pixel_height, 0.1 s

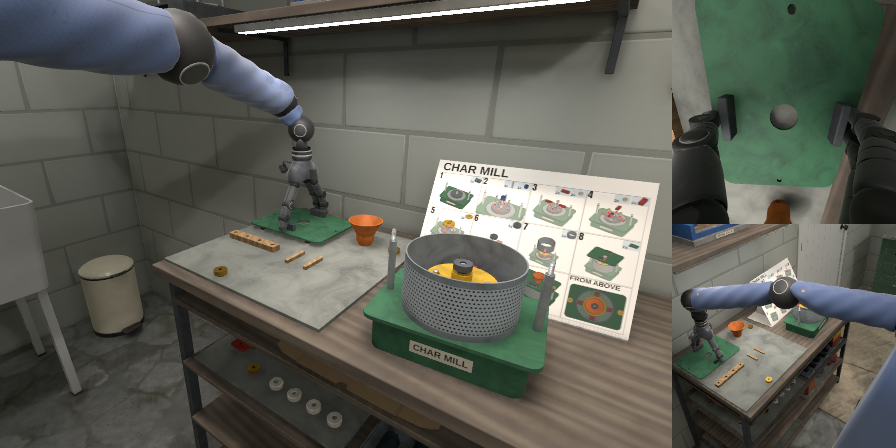R -98 384 1107, 0 100 0, 58 0 82, 152, tips 0 -94 176, 15 93 177, -15 93 177. Base. Camera 433, 0 35 94, 100 -1 0

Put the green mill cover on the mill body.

R303214049t500502500i500497501m500495501 B500500500
